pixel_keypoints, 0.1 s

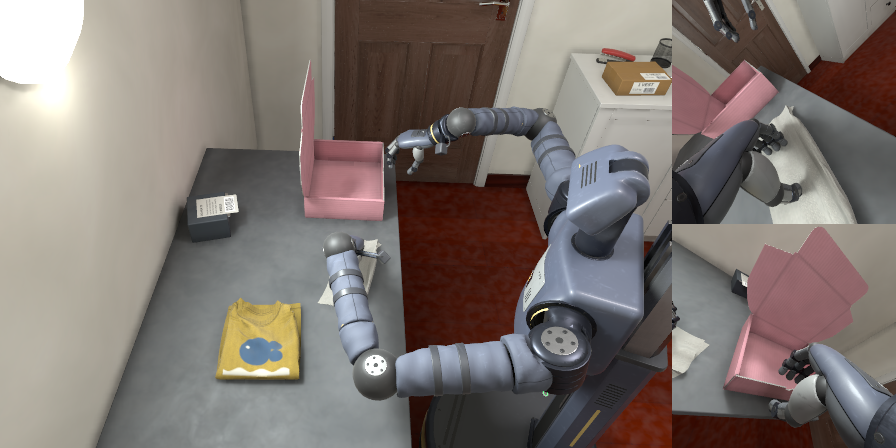R 184 -161 1466, -17 65 74, -91 -39 14, 39, tips 15 20 124, 21 74 125, 4 74 125, -13 75 122, -28 76 109. L 48 116 1388, 0 68 73, -25 71 -66, 59, tips 15 -10 125, 21 -84 125, 4 -84 125, -13 -84 122, -28 -86 109. Base. Camera 1879, 1 -71 -70

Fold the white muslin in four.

R576364500573418500555409500t500500500i500499500m500499500r500500500l500500500 L518520501513582499520546502t500500500i500500500r500501500l500500500 B500500500
